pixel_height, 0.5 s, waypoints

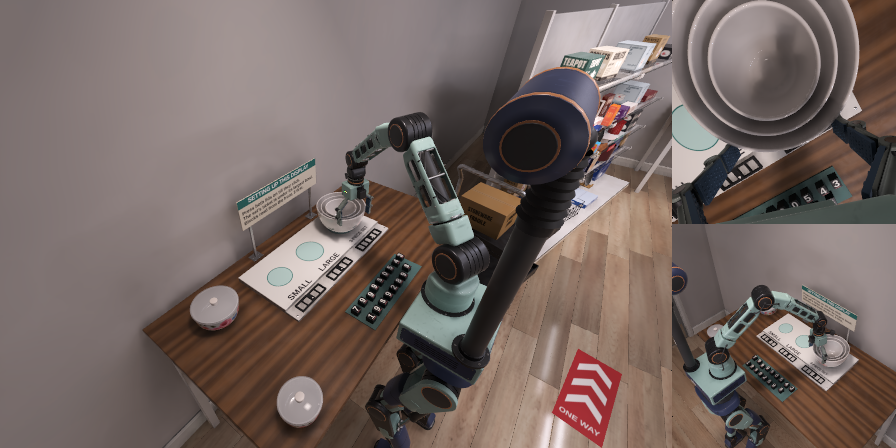R 82 821 1076, 0 100 0, 82 0 58, 138. Base. Camera 944, 0 62 78, 100 -1 0

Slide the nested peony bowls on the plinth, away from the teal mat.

R352217122500500500499
